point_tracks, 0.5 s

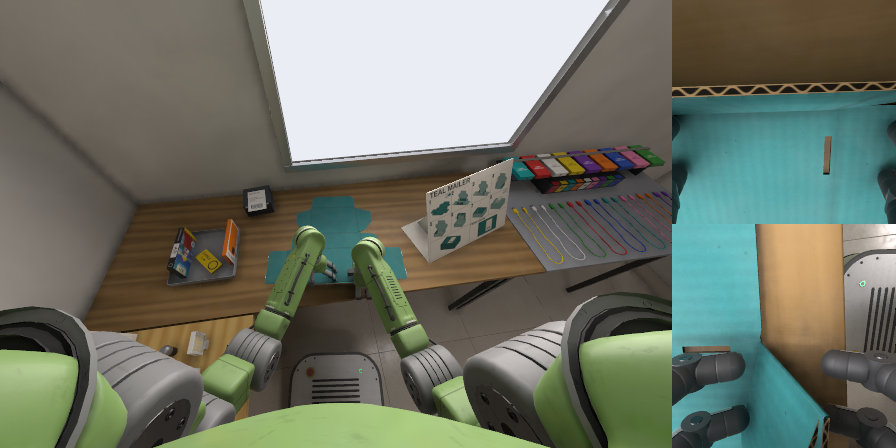R 91 227 835, 0 57 82, 4 82 -57, 42, tips 18 -29 130, 18 29 130, -18 28 130, -18 -30 131. L -78 194 854, 0 57 82, -100 -1 1, 126, tips 18 74 147, 18 -75 146, -18 -75 147, -18 74 147. Base. Camera 825, 0 -58 -82
0: (362.7, 270.9, 0.737)
1: (358.7, 275.9, 0.853)
2: (360.4, 292.0, 0.818)
3: (0.018, -0.029, 0.130)
4: (0.018, 0.029, 0.130)
5: (-0.018, 0.028, 0.130)
6: (-0.018, -0.030, 0.131)
10: (312.0, 260.3, 0.756)
11: (295.5, 273.6, 0.855)
12: (333.8, 274.2, 0.853)
13: (0.018, 0.074, 0.147)
14: (0.018, -0.075, 0.146)
15: (-0.018, -0.075, 0.147)
16: (-0.018, 0.074, 0.147)
base: (0.000, 0.000, 0.000)

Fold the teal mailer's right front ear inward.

0: (381.6, 262.1, 0.722)
1: (374.8, 268.5, 0.838)
2: (377.3, 284.6, 0.802)
5: (-0.018, 0.029, 0.131)
6: (-0.018, -0.029, 0.131)
10: (312.2, 252.7, 0.727)
11: (294.9, 268.5, 0.823)
12: (334.6, 267.2, 0.827)
13: (0.018, 0.073, 0.147)
14: (0.018, -0.074, 0.147)
15: (-0.018, -0.073, 0.147)
16: (-0.018, 0.073, 0.147)
